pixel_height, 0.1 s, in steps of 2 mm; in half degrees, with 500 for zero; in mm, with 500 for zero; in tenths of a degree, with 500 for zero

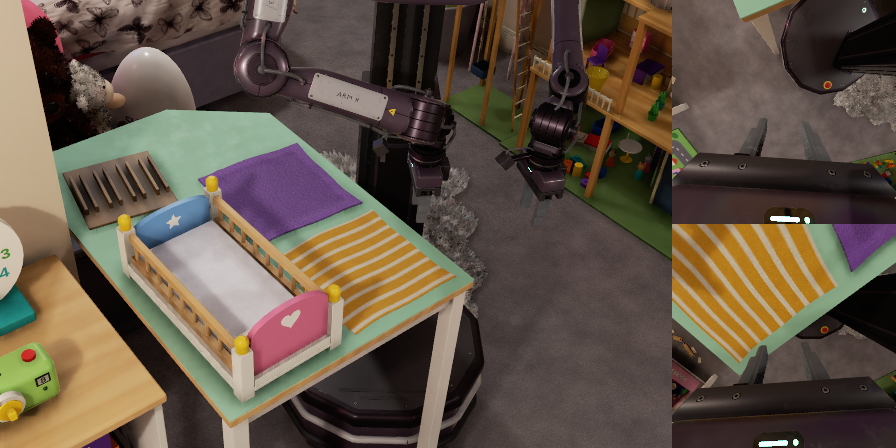R 205 1135 1352, 0 100 0, -8 0 100, 45. L 426 1141 1358, 0 100 0, -25 0 97, 45. Base. Camera 1964, 2 66 75, 100 -4 0

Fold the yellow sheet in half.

R427200409500505500500 L527204407500516500500 B500500500
